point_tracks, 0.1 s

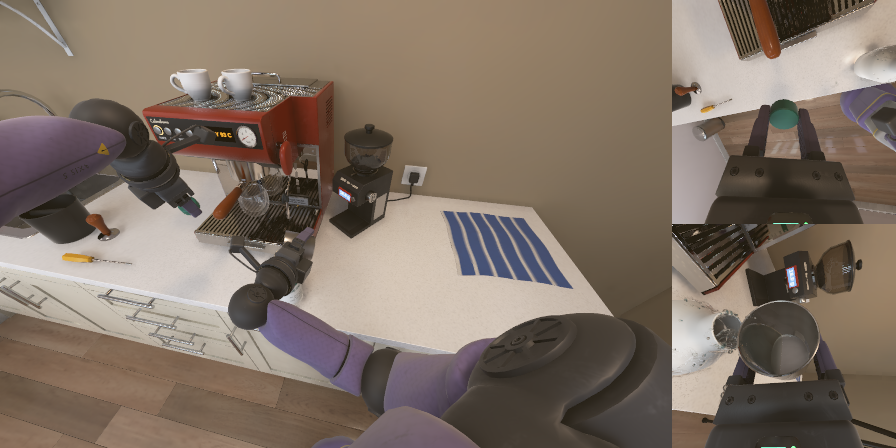R -66 44 480, 32 -43 84, 28 -81 -52, 55. L -279 -37 420, -11 40 91, 77 62 -18, 31. Camera 543, 0 -75 -67
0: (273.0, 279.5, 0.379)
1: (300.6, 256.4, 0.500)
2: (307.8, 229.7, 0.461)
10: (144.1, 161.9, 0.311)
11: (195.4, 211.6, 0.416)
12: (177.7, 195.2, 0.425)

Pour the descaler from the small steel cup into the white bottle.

0: (272.2, 279.8, 0.379)
1: (300.9, 255.4, 0.498)
2: (306.8, 230.5, 0.461)
10: (144.0, 161.9, 0.311)
11: (189.9, 206.6, 0.418)
12: (183.0, 200.1, 0.422)
